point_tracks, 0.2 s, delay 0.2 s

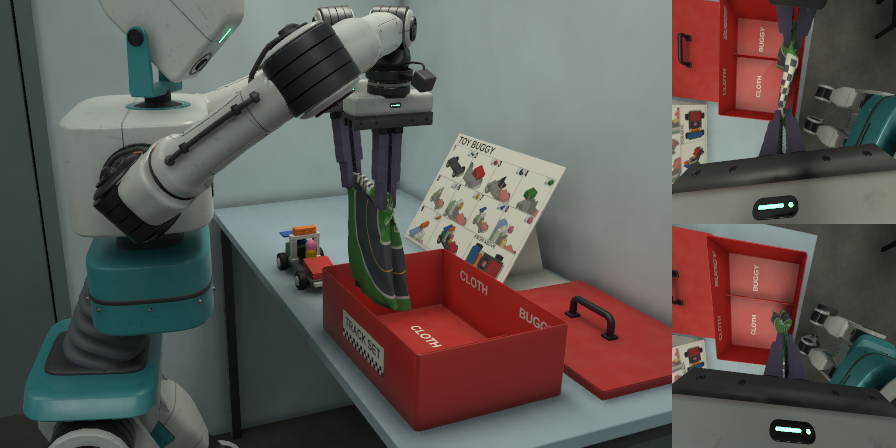R 76 -37 1096, -1 94 33, -93 12 -36, 4. L 27 -76 1211, 11 98 16, -80 19 -57, 7. Base. Camera 1375, -1 -95 -30
0: (386.5, 122.7, 1.057)
1: (391.0, 198.2, 1.101)
2: (376.9, 199.9, 1.092)
10: (343.0, 108.6, 1.191)
11: (344.8, 180.0, 1.203)
12: (357.0, 177.6, 1.218)
base: (0.000, 0.000, 0.000)

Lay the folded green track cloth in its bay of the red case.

0: (373.8, 167.5, 1.071)
1: (377.4, 240.4, 1.115)
2: (365.8, 241.9, 1.108)
10: (332.0, 147.9, 1.207)
11: (333.9, 218.0, 1.219)
12: (345.6, 215.3, 1.234)
